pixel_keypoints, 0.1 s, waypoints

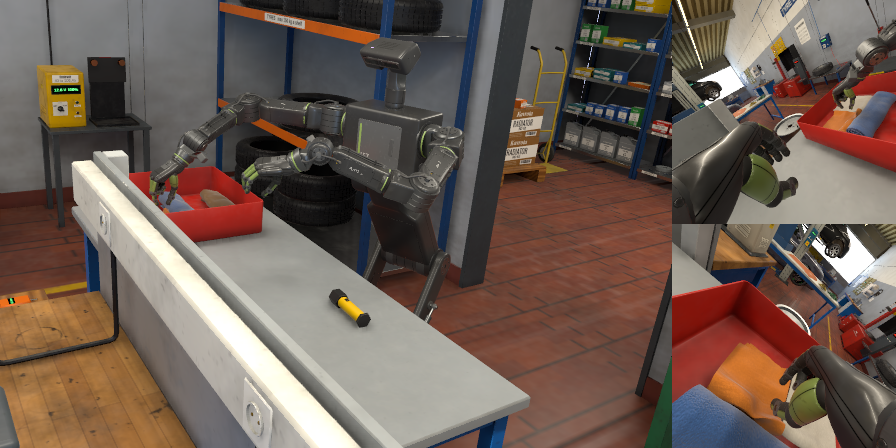R -560 -72 2144, -15 94 32, -80 7 -59, 12, tips 15 28 124, 15 65 125, 6 44 74, -10 41 66, -21 39 59. L -222 -97 1865, -45 75 48, 89 39 23, 32, tips 15 -24 124, 21 -70 125, 4 -70 125, -13 -71 121, -27 -73 109. Base. Camera 1670, 8 -93 -36

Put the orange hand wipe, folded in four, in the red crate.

R329400489329454486322454489t500500500i499499500m501500499r500500499l500500499 L438396500428451500413442500t500500500i500500500m500500500r500500500l500500500 B500500500
